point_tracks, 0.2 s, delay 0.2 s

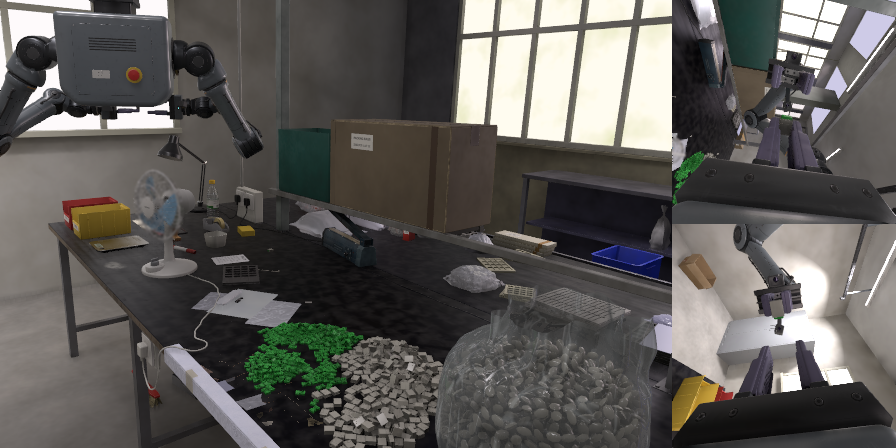R -737 -467 2091, -98 2 -20, 3 -96 -27, 34. L -770 -450 2024, 98 -3 20, 3 -97 -24, 16. Base. Camera 697, 3 -97 -24
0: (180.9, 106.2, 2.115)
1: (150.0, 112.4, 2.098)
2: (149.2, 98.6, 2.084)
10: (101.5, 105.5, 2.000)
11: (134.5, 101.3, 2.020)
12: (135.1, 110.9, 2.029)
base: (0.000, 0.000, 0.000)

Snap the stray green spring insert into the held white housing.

0: (180.9, 106.1, 2.115)
1: (150.0, 112.4, 2.099)
2: (149.1, 98.5, 2.084)
10: (101.4, 105.4, 2.001)
11: (134.6, 103.4, 2.023)
12: (134.9, 108.7, 2.027)
base: (-0.003, -0.008, 0.026)
